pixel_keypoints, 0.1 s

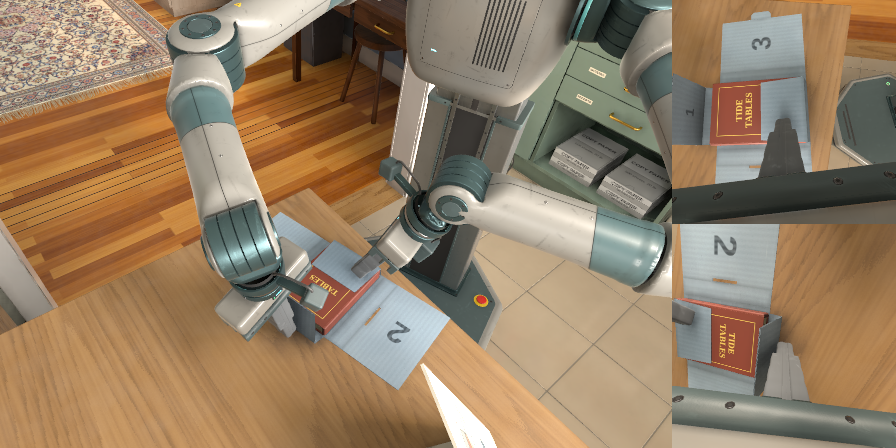R -78 158 732, 10 54 84, -61 69 -38, 0. L 43 75 804, -44 46 77, 53 -56 64, 0. Base. Camera 669, 5 -69 -72

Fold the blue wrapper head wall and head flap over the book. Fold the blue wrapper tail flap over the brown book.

R436605517453651511442668506 L563522511528563511523574511 B500500500
